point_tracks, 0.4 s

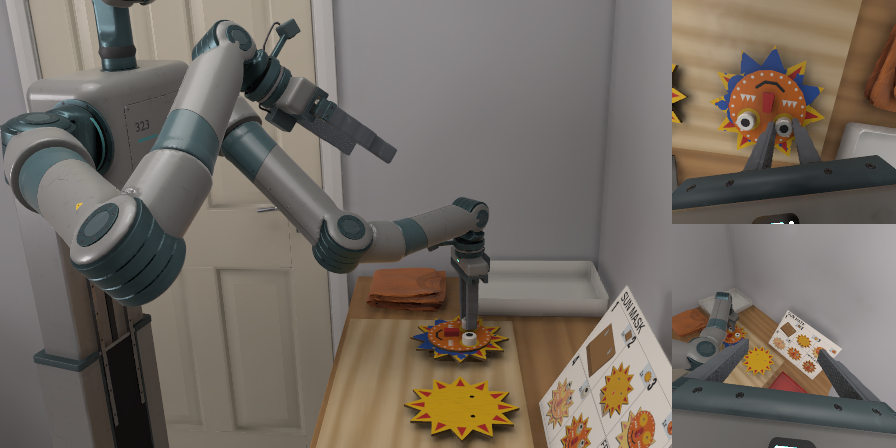R 45 -115 1142, 77 47 43, 40 17 -90, 128. L 308 224 1734, 5 94 33, -16 -32 94, 31. Base. Camera 861, -5 -94 -33
0: (302.4, 105.8, 1.090)
1: (344.3, 144.1, 1.208)
2: (386.8, 151.8, 1.075)
10: (467.7, 271.6, 1.695)
11: (464.0, 314.4, 1.758)
12: (471.1, 324.0, 1.710)
base: (0.000, 0.000, 0.000)

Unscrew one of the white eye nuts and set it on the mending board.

0: (302.4, 106.0, 1.090)
1: (344.3, 144.3, 1.208)
2: (386.9, 151.9, 1.075)
10: (467.7, 271.7, 1.694)
11: (458.2, 318.0, 1.742)
12: (477.0, 320.5, 1.725)
